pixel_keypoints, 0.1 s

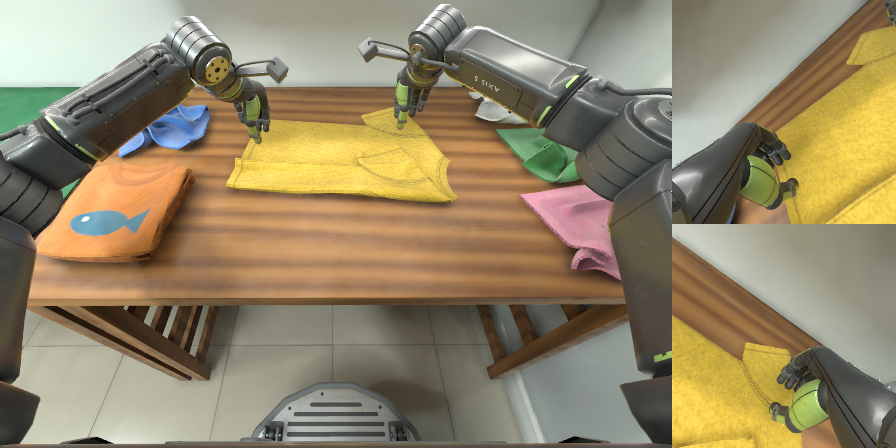R 145 -238 645, 0 61 79, 10 -79 61, 26, tips 15 26 124, 21 67 125, 4 67 125, -12 68 122, -28 70 109. L -162 -197 613, 0 62 79, -10 78 -61, 26, tips 15 -26 124, 21 -67 125, 4 -67 125, -12 -68 121, -28 -70 109. Base. Head 0 52. Camera 399, 0 -62 -78

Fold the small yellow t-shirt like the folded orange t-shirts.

R573258511564351506562332512t500500500i500500501r500500500l500500500 L411276511421373506428351512t500500500i500500500m500499500r500500500l500500500 B542500501 E501500
